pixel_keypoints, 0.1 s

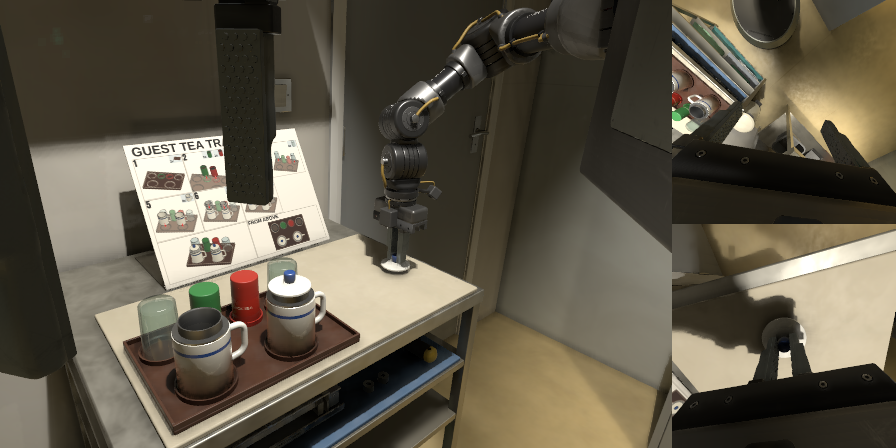R 132 68 941, -2 93 36, 64 29 -71, 17. L -55 -1 148, -2 93 36, -24 35 -91, 110. Base. Camera 442, 2 -93 -36

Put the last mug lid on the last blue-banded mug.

R564444487556522482563526494 L284052499 B500500500
